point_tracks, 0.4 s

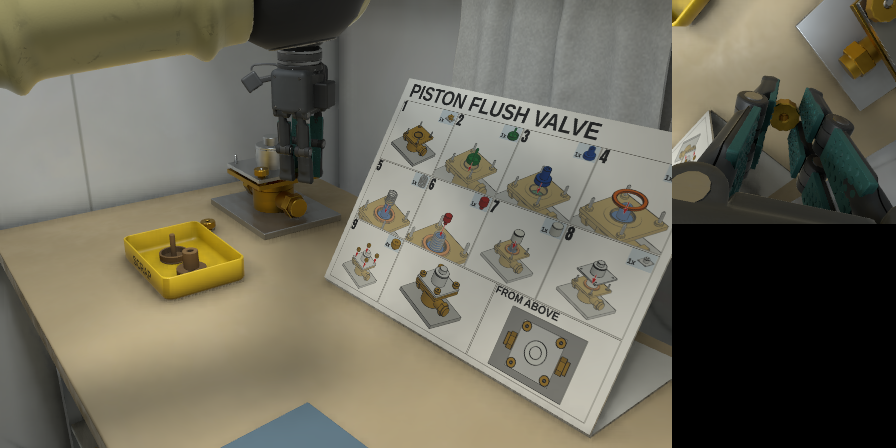R -52 -85 1013, -1 92 39, 40 -35 85, 20. Camera 437, 0 -92 -38
0: (299.2, 85.0, 0.966)
1: (294.3, 169.5, 0.996)
2: (306.3, 161.9, 1.030)

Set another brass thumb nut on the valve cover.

0: (301.5, 48.0, 0.996)
1: (306.1, 130.6, 1.028)
2: (299.7, 125.6, 1.056)
